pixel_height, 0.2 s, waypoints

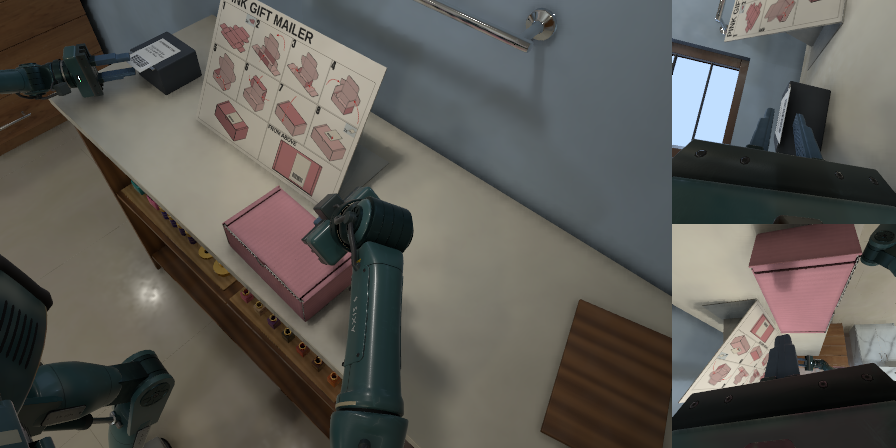R -22 608 450, -34 74 58, -70 21 -68, 0. L -491 695 979, 96 0 27, 0 100 0, 28. Base. Camera 771, 0 80 59, 100 0 0

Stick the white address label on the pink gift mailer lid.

R322222163 L128063076500500501472 B500500500
